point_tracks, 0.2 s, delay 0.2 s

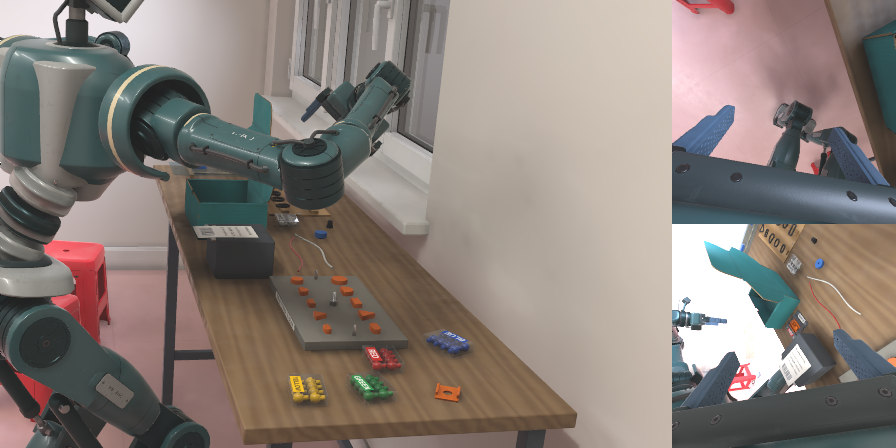R -9 -155 1725, -46 36 81, 69 72 7, 110. L -498 -181 2075, -9 96 26, 89 20 -40, 110. Base. Camera 584, 9 -96 -27
0: (361.4, 107.9, 1.628)
1: (305.2, 112.4, 1.721)
2: (354.6, 163.8, 1.730)
10: (110.3, 86.2, 2.044)
11: (132.6, 145.5, 2.049)
12: (85.4, 136.0, 2.101)
base: (0.000, 0.000, 0.000)

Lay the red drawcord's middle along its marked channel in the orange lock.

0: (346.4, 117.6, 1.695)
1: (284.5, 126.1, 1.768)
2: (334.5, 173.4, 1.790)
10: (110.4, 86.3, 2.044)
11: (132.6, 145.6, 2.049)
12: (85.4, 136.1, 2.102)
